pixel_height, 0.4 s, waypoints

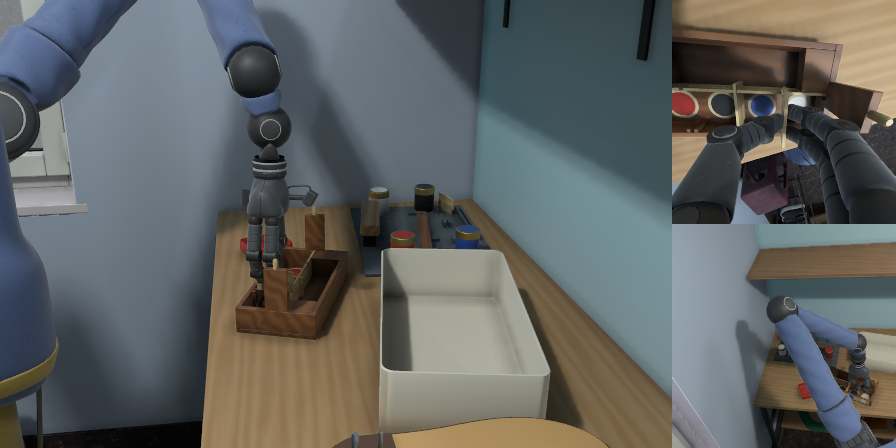R -124 528 1192, -2 100 -9, -21 -10 -97, 0, tips 0 -10 176, 15 10 178, -15 10 177. Base. Camera 616, 0 34 94, 100 1 0

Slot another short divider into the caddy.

R270278073500500500500t500528483i500478489m500478489 B500500500
